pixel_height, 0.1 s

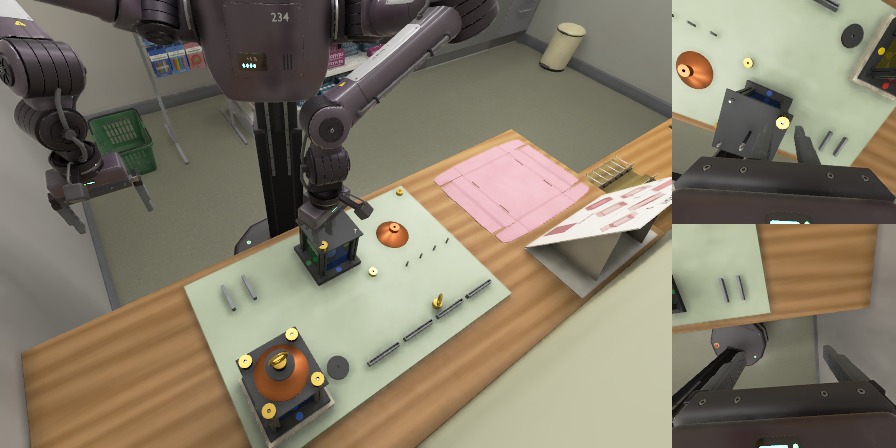R -396 535 430, 0 100 0, -86 0 -51, 110. L 7 618 461, 0 100 0, -63 0 -78, 30. Base. Camera 818, 4 78 62, 100 -6 0

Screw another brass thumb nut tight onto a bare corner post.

R114214282 L322234200 B500500501
